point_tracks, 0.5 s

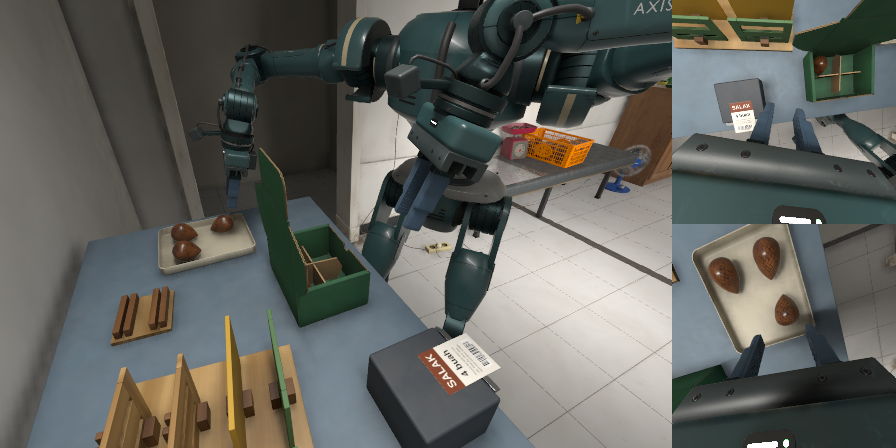R -248 -65 766, -24 86 45, -33 -50 80, 58. L 91 -14 400, -34 82 45, -10 -51 85, 28. Base. Camera 444, 0 -85 -52
0: (235.3, 146.2, 0.712)
1: (231.4, 202.8, 0.735)
2: (229.1, 188.5, 0.797)
10: (458.6, 116.8, 0.346)
11: (403.5, 202.4, 0.421)
12: (414.8, 221.1, 0.380)
base: (0.000, 0.000, 0.000)

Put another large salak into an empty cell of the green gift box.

0: (232.2, 149.7, 0.719)
1: (227.1, 205.3, 0.741)
2: (225.4, 191.4, 0.801)
10: (458.8, 116.8, 0.346)
11: (403.7, 202.4, 0.421)
12: (415.1, 221.0, 0.380)
